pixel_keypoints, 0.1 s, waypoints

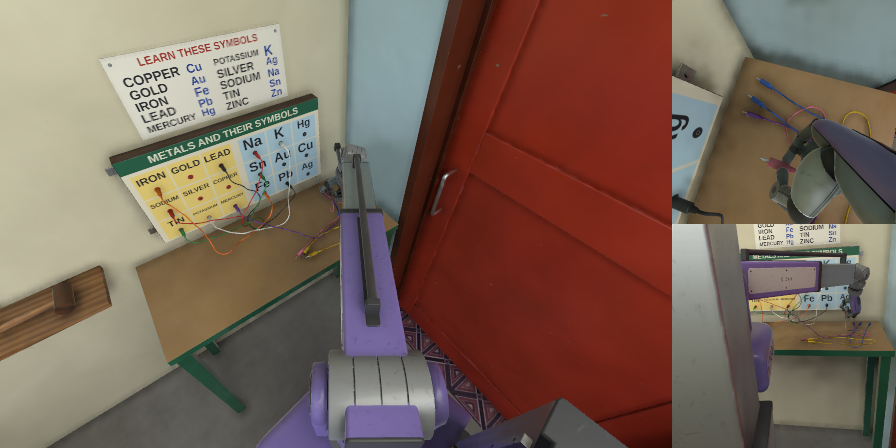R -46 -108 1114, -80 42 43, 57 28 77, 0, tips 18 36 104, 19 58 104, 7 33 72, -8 29 66, -17 31 58. Base. Camera 855, 0 -67 -74

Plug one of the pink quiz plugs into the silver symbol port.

R510427510482448506487453514t500505497i500496498m500500500r499500498l501500500 B500500500
